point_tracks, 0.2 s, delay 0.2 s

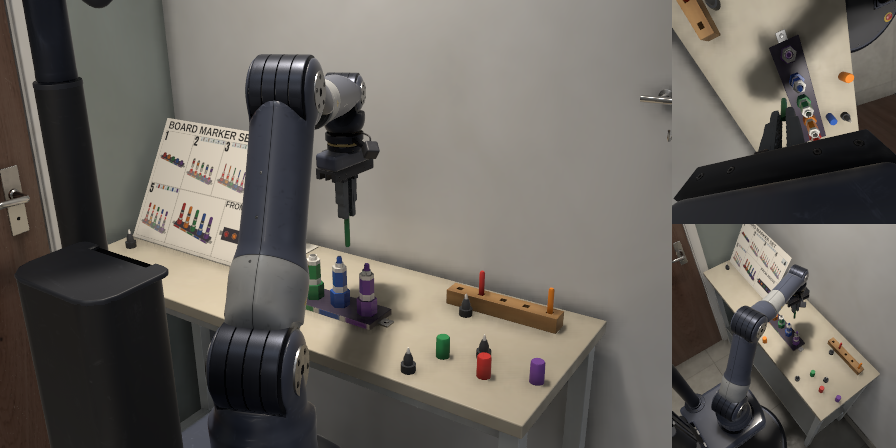R 20 -25 1434, 4 93 36, -65 30 -70, 9. Base. Camera 693, -3 -93 -37
0: (343.7, 147.9, 1.390)
1: (350.5, 207.5, 1.444)
2: (340.7, 211.8, 1.424)
base: (0.000, 0.000, 0.000)

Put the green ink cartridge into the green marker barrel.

0: (309.2, 145.0, 1.394)
1: (315.3, 205.3, 1.444)
2: (308.2, 208.2, 1.430)
